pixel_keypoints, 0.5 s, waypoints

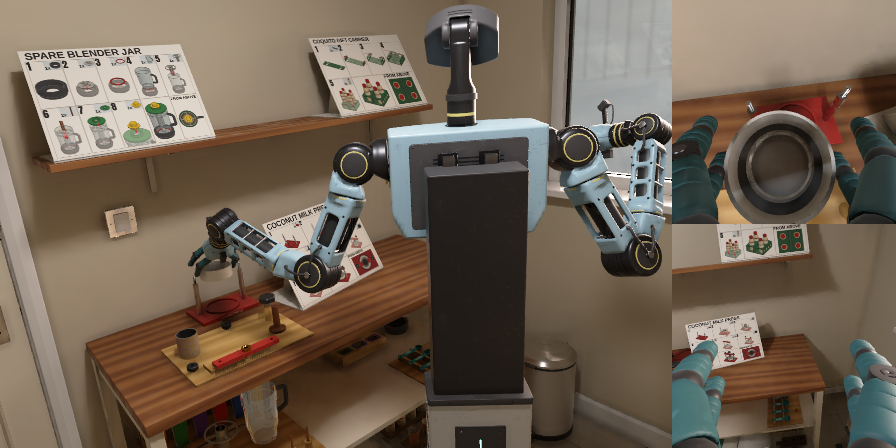R 616 -217 1408, -54 0 84, 83 -14 54, 112, tips 19 -66 131, 19 66 131, -19 66 131, -19 -66 131. L -360 117 1561, -28 53 80, 87 -20 45, 112, tips 19 66 131, 19 -66 131, -19 -58 131, -19 50 133. Base. Camera 1588, -8 -95 -29

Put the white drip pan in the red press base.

R770369500712380500741376500 L383518559399539555359554557i500500500m500510502r500486501 B500500499
